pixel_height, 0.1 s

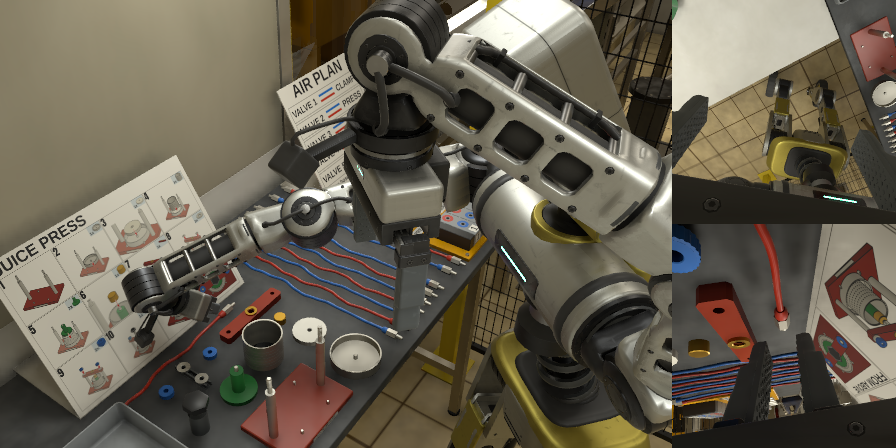R -243 889 925, 31 74 60, -89 0 45, 20. L 43 389 451, 0 100 0, -25 0 97, 110. Base. Camera 952, 0 60 80, 100 0 0

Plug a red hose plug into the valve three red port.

R212306048500500500500 L383268564 B500500500
